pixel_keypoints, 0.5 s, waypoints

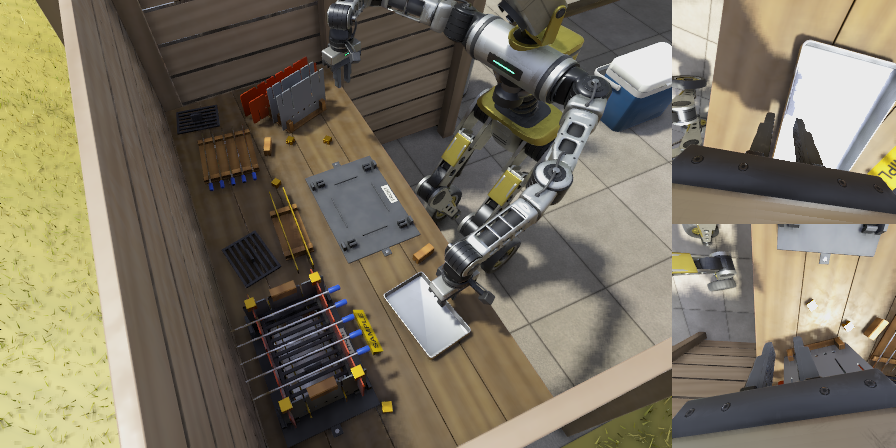R 21 -442 1364, 4 56 83, -76 55 -33, 26. L 284 191 1134, 4 55 83, -85 46 -27, 26. Base. Camera 1096, -4 -56 -83

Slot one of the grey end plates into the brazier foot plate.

R504234500 L617583514601620513615606512
